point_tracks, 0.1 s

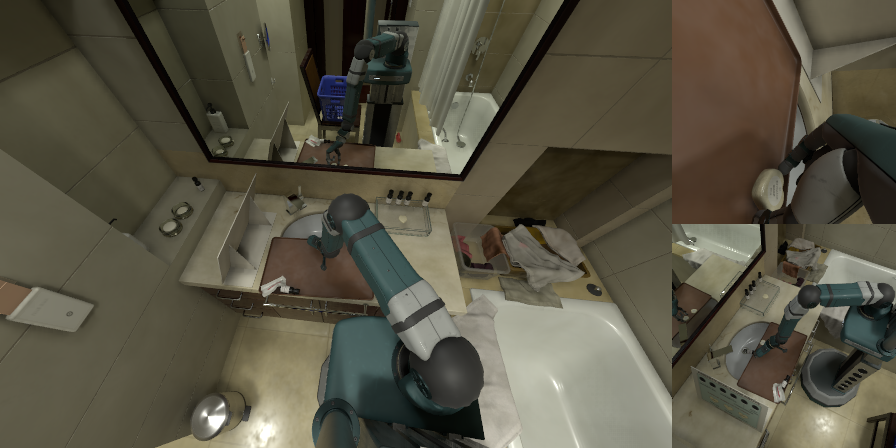R -76 100 1091, 24 19 95, -86 -41 30, 27, tips 15 18 125, 15 76 126, 6 43 74. Base. Head 8 55. Camera 1755, 0 -57 -82
0: (310.9, 240.8, 0.976)
1: (323.4, 245.7, 1.084)
2: (315.3, 241.4, 1.098)
3: (0.015, 0.018, 0.125)
4: (0.015, 0.076, 0.126)
5: (0.006, 0.043, 0.074)
base: (0.000, 0.000, 0.000)
head: (0.140, 0.959)

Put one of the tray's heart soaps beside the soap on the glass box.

0: (311.1, 241.7, 0.981)
1: (322.9, 246.2, 1.089)
2: (315.9, 242.5, 1.101)
3: (0.015, 0.022, 0.125)
4: (0.015, 0.071, 0.126)
head: (0.140, 0.957)
